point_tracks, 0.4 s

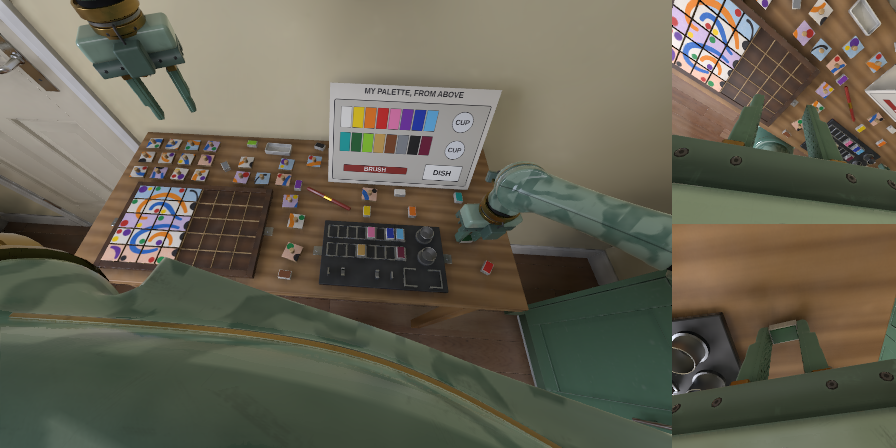R 329 30 619, 1 46 89, 100 -4 1, 29. L -284 -205 432, 0 48 88, 93 -33 18, 44. Base. Camera 583, 0 -47 -88
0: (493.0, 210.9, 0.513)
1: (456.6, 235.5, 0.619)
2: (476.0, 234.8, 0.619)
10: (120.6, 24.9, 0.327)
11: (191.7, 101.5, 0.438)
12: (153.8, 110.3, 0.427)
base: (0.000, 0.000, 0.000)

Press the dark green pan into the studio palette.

0: (488.0, 199.9, 0.470)
1: (456.2, 228.8, 0.576)
2: (464.2, 227.2, 0.577)
10: (120.4, 24.8, 0.327)
11: (191.6, 101.4, 0.438)
12: (153.7, 110.3, 0.427)
